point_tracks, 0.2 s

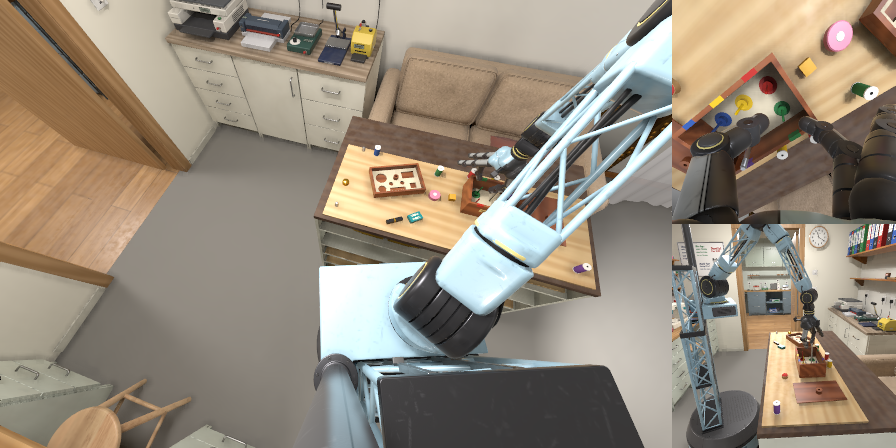R 583 -160 977, -4 38 93, -56 -77 29, 40, tips 0 -33 176, 30 121 160, 0 30 178, -30 122 159. Camera 951, 0 -43 -90
0: (506.8, 163.1, 0.866)
1: (491.8, 187.2, 0.969)
2: (480.4, 176.0, 0.986)
3: (0.000, -0.033, 0.176)
4: (0.030, 0.121, 0.160)
5: (0.000, 0.030, 0.178)
6: (-0.030, 0.122, 0.159)

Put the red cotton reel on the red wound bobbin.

0: (505.2, 151.0, 0.889)
1: (491.1, 175.9, 0.991)
2: (479.3, 165.0, 1.009)
4: (0.030, 0.124, 0.157)
5: (0.000, 0.031, 0.178)
6: (-0.030, 0.126, 0.156)
